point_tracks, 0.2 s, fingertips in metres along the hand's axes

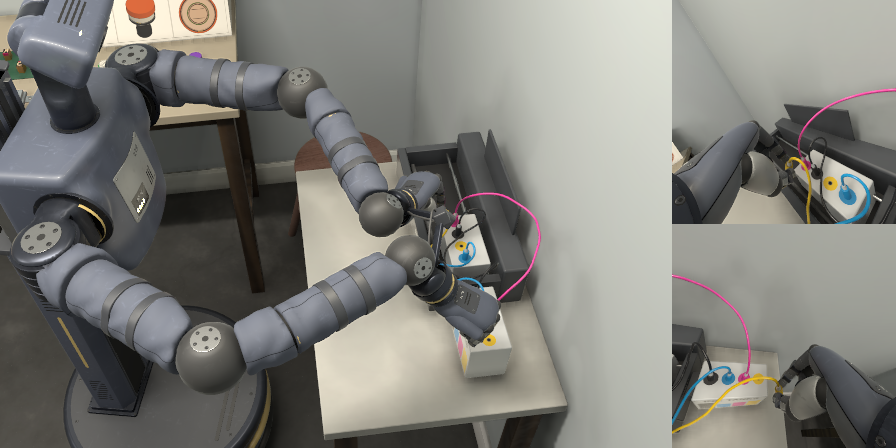R 225 166 1185, 8 50 86, 93 27 -24, 1, tips 15 34 124, 16 57 125, 7 44 64, -10 42 58, -22 42 53. L 195 -26 1353, 39 42 82, -30 90 -31, 1, tips 15 -35 124, 16 -57 126, 7 -44 65, -11 -42 57, -22 -41 52. Base. Camera 1190, -3 -65 -76
0: (477.5, 292.8, 1.082)
1: (464.5, 321.4, 1.188)
2: (477.1, 325.3, 1.182)
3 thumb: (0.015, 0.034, 0.124)
4 index: (0.016, 0.057, 0.125)
5 middle: (0.007, 0.044, 0.064)
6 ring: (-0.010, 0.042, 0.058)
7 little: (-0.022, 0.042, 0.053)
10: (419.2, 179.7, 1.254)
11: (436.5, 214.3, 1.349)
12: (439.4, 204.3, 1.356)
13 thumb: (0.015, -0.035, 0.124)
14 index: (0.016, -0.057, 0.126)
15 middle: (0.007, -0.044, 0.065)
16 ring: (-0.011, -0.042, 0.057)
17 little: (-0.022, -0.041, 0.052)
base: (0.000, 0.000, 0.000)

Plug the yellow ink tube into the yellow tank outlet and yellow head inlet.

0: (481.8, 300.5, 1.082)
1: (470.9, 321.8, 1.192)
2: (482.7, 325.2, 1.188)
3 thumb: (0.016, 0.041, 0.122)
4 index: (0.017, 0.050, 0.123)
10: (421.7, 181.8, 1.258)
11: (442.8, 218.0, 1.347)
12: (444.2, 208.6, 1.355)
13 thumb: (0.016, -0.041, 0.122)
14 index: (0.017, -0.050, 0.124)
15 middle: (0.007, -0.044, 0.064)
17 little: (-0.021, -0.041, 0.052)
